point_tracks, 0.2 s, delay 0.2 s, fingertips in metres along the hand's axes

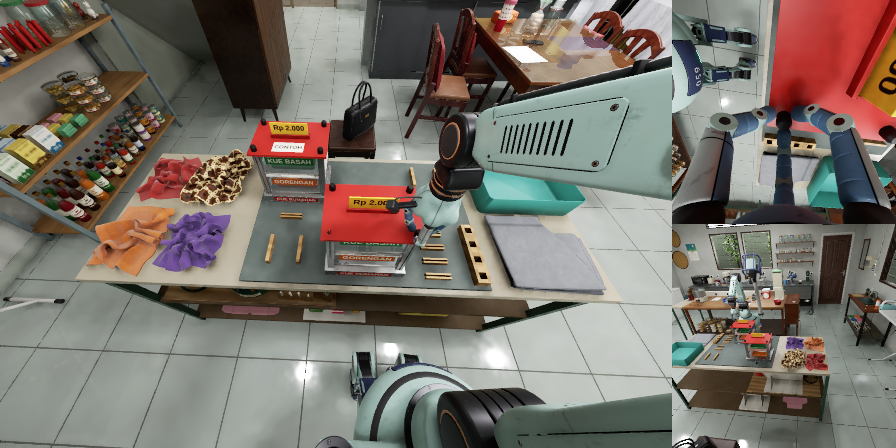R 195 20 525, 0 55 84, 39 -77 51, 22, tips 0 -19 146, 16 9 146, -17 10 146. Base. Camera 1507, 0 -55 -84
0: (438.1, 199.0, 0.424)
1: (416.4, 238.9, 0.514)
2: (420.0, 224.7, 0.535)
3 thumb: (0.000, -0.019, 0.146)
4 index: (0.016, 0.009, 0.146)
5 middle: (-0.017, 0.010, 0.146)
base: (0.000, 0.000, 0.000)

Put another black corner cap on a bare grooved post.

0: (438.1, 199.0, 0.424)
1: (415.7, 241.6, 0.510)
2: (420.6, 222.2, 0.539)
3 thumb: (0.000, -0.025, 0.147)
4 index: (0.025, 0.015, 0.147)
5 middle: (-0.022, 0.012, 0.147)
